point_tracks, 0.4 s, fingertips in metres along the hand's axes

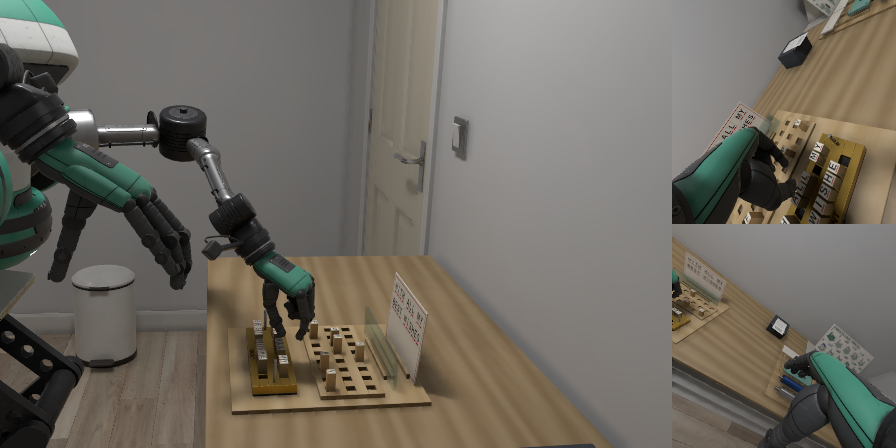R -216 47 719, -4 97 26, 99 1 11, 96, tips 15 -12 123, 21 106 124, 4 106 125, -13 107 122, -28 104 102. L -78 184 1236, 3 95 31, -92 -9 37, 8, tips 15 -30 124, 15 -64 125, 6 -43 74, -10 -40 66, -22 -40 59. Base. Camera 579, 4 -97 -26
0: (113.5, 150.3, 0.688)
1: (57.4, 269.4, 0.712)
2: (177.1, 270.1, 0.725)
3 thumb: (0.015, -0.012, 0.123)
4 index: (0.021, 0.106, 0.124)
5 middle: (0.004, 0.106, 0.125)
6 ring: (-0.013, 0.107, 0.122)
7 little: (-0.028, 0.104, 0.102)
10: (285.5, 265.1, 1.199)
11: (281.9, 329.3, 1.241)
12: (296.8, 331.7, 1.230)
13 thumb: (0.015, -0.030, 0.124)
14 index: (0.015, -0.064, 0.125)
15 middle: (0.006, -0.043, 0.074)
16 ring: (-0.010, -0.040, 0.066)
17 little: (-0.022, -0.040, 0.059)
base: (0.000, 0.000, 0.000)

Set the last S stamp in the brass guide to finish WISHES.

0: (113.7, 150.3, 0.688)
1: (57.6, 269.3, 0.712)
2: (177.3, 270.1, 0.725)
10: (298.9, 260.6, 1.227)
11: (298.5, 322.5, 1.273)
12: (310.4, 326.4, 1.255)
13 thumb: (0.015, -0.031, 0.124)
15 middle: (0.007, -0.044, 0.074)
17 little: (-0.021, -0.039, 0.060)
